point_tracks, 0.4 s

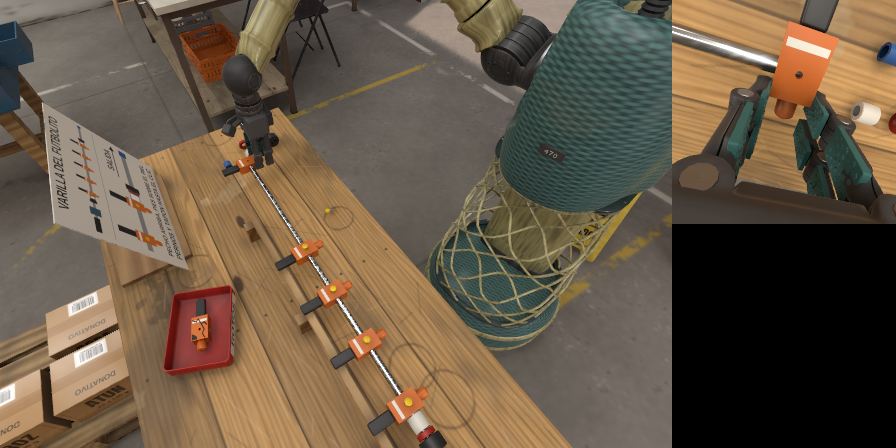R -207 -186 966, 1 62 78, -52 -67 54, 33. Base. Camera 734, -4 -61 -79
0: (251.1, 117.7, 0.873)
1: (263.6, 160.7, 0.952)
2: (256.0, 149.9, 0.980)
base: (0.000, 0.000, 0.000)

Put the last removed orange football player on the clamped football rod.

0: (261.0, 130.8, 0.839)
1: (270.5, 170.5, 0.928)
2: (267.3, 166.1, 0.939)
